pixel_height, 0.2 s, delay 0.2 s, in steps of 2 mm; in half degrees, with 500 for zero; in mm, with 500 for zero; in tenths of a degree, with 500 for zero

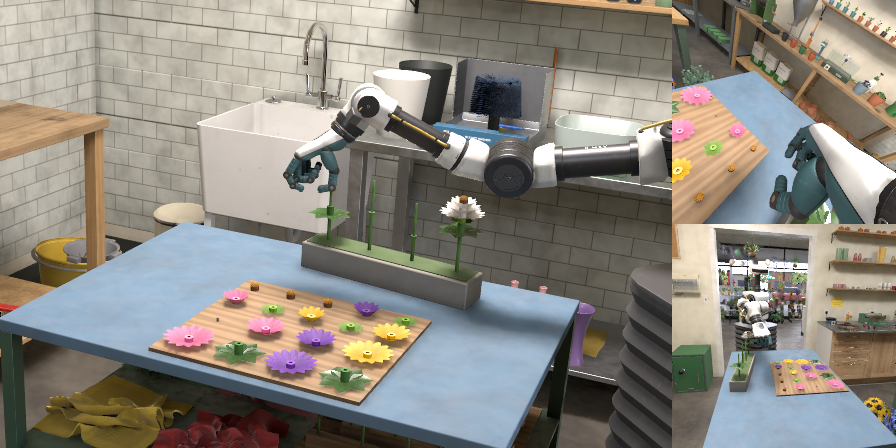R -18 593 1955, -1 99 -17, -99 1 12, 15, tips 17 26 106, 17 68 107, 6 43 74, -9 40 66, -21 39 60. Base. Camera 1702, 2 32 95, 100 -6 0

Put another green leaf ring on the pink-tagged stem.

R318232532499474500500t500500500i500500500m500500500r500500500l500500500 B500500500
